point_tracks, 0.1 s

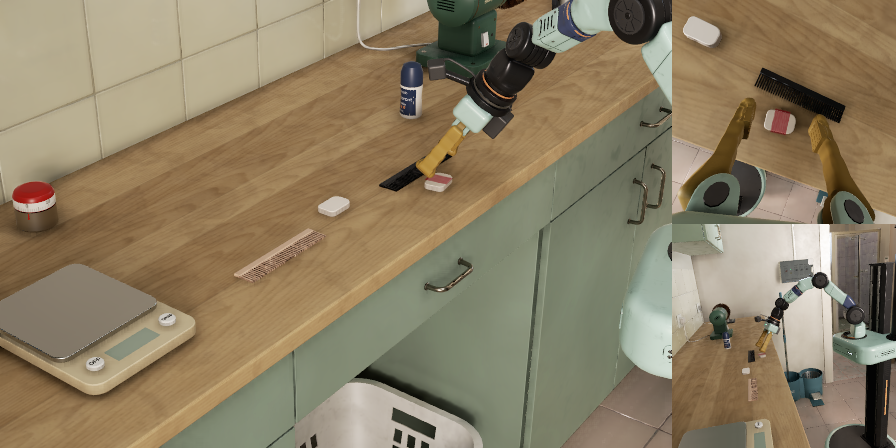R 152 -102 1634, -49 61 63, 47 -43 77, 68. Camera 746, -1 -88 -48
0: (486.0, 97.4, 1.558)
1: (426.8, 164.8, 1.600)
2: (450.5, 141.8, 1.668)

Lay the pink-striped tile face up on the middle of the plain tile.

0: (486.4, 105.6, 1.563)
1: (427.4, 172.6, 1.605)
2: (451.0, 149.4, 1.673)
